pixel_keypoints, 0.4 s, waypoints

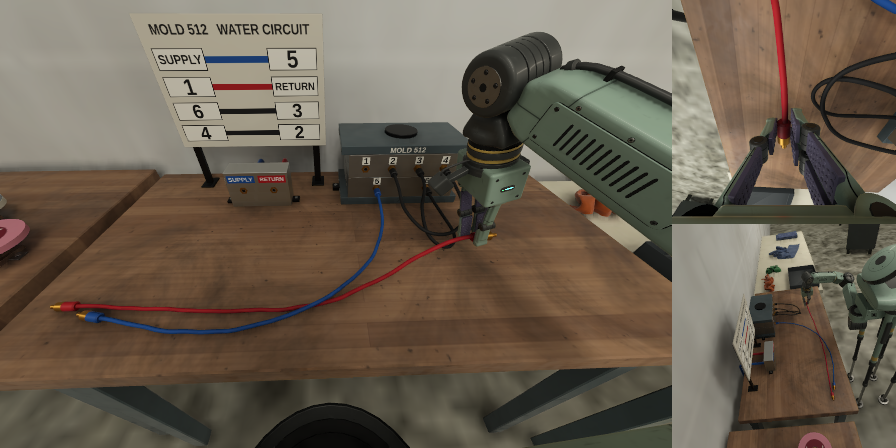R 249 14 428, 23 72 65, -13 -64 76, 16. Base. Head -2 40. Camera 417, 0 -76 -64

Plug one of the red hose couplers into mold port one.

R614375554608464582599457546 B500500500
